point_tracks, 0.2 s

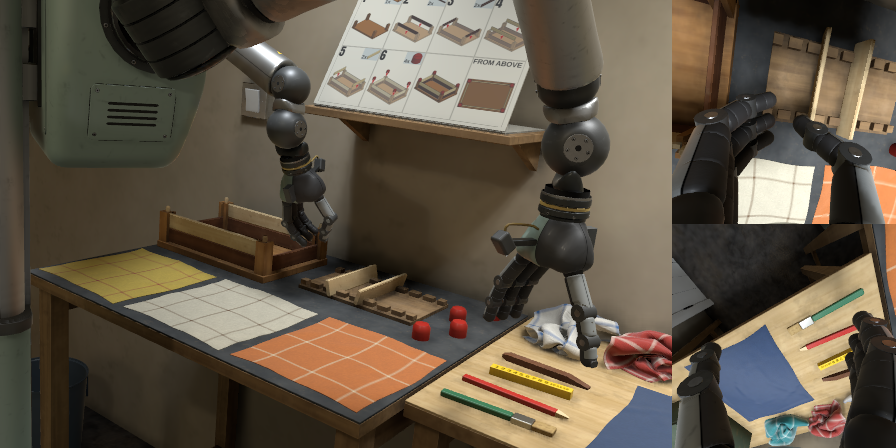R 260 132 881, -9 97 24, -47 -25 85, 126, tips 0 -75 145, 23 74 147, 0 74 147, -23 74 147. L -43 20 1431, 22 86 46, 85 6 -52, 17, tips 0 18 145, 23 -17 147, 0 -17 146, -23 -17 147. Base. Camera 480, 9 -97 -24
0: (558.1, 236.3, 0.853)
1: (587.0, 351.8, 0.820)
2: (502.9, 307.6, 0.943)
3: (0.000, -0.075, 0.145)
4: (0.023, 0.074, 0.147)
5: (0.000, 0.074, 0.147)
6: (-0.023, 0.074, 0.147)
10: (300.1, 180.5, 1.376)
11: (321.9, 233.4, 1.421)
12: (306.6, 232.2, 1.440)
13: (0.000, 0.018, 0.145)
14: (0.023, -0.017, 0.147)
15: (0.000, -0.017, 0.146)
16: (-0.023, -0.017, 0.147)
base: (0.000, 0.000, 0.000)

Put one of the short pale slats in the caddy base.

0: (558.3, 235.9, 0.853)
1: (587.3, 351.4, 0.820)
2: (503.1, 307.2, 0.943)
10: (314.4, 190.5, 1.371)
11: (336.3, 243.1, 1.415)
12: (321.3, 241.5, 1.436)
14: (0.023, -0.016, 0.147)
